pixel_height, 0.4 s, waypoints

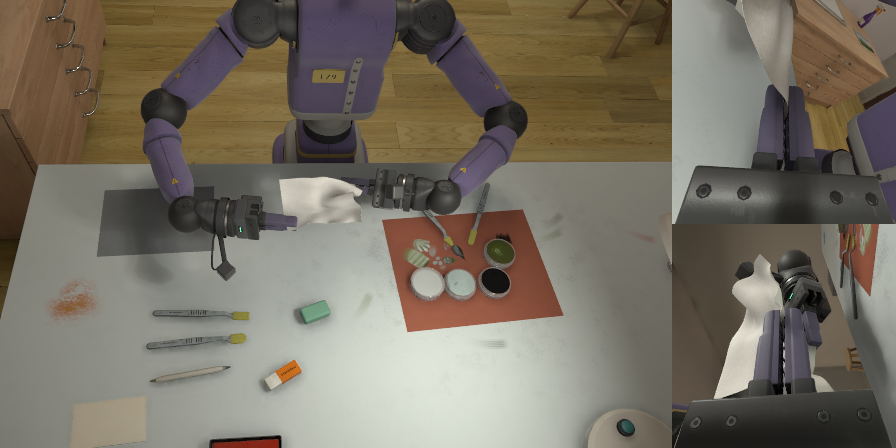R -1 843 554, 100 -5 -7, 5 100 1, 2. L 99 861 658, -97 13 20, 10 -52 85, 2. Camera 958, 8 83 55, 100 -9 0

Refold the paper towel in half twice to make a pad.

R288226112508508503498 L347171103537496495499
